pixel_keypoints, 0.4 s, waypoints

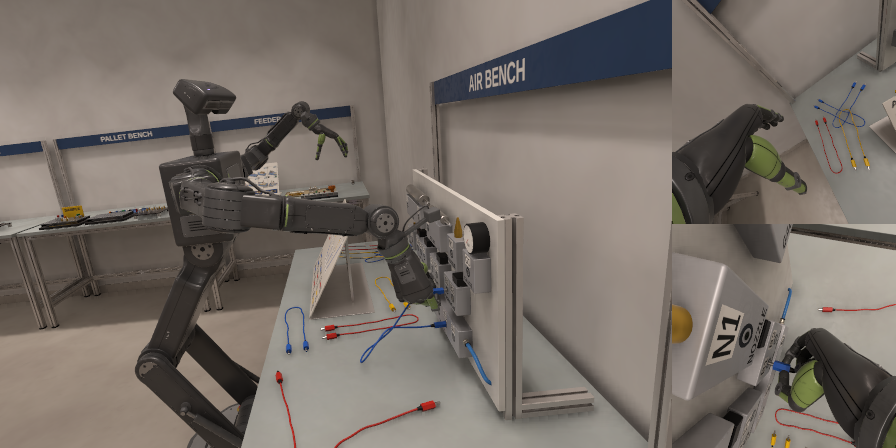R 220 154 878, 57 41 72, 10 83 -55, 1, tips 16 35 105, 18 57 108, 6 45 64, -10 42 56, -22 41 51. L -20 -283 1658, 10 96 25, -99 10 1, 96, tips 15 12 123, 21 -106 124, 4 -106 125, -13 -107 122, -28 -104 102. Base. Camera 554, -11 -96 -25

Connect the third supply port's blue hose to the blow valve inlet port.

R580574501602595498603604503t504522486i505478486m500500500r500500499l501501500 L491353500 B500500500
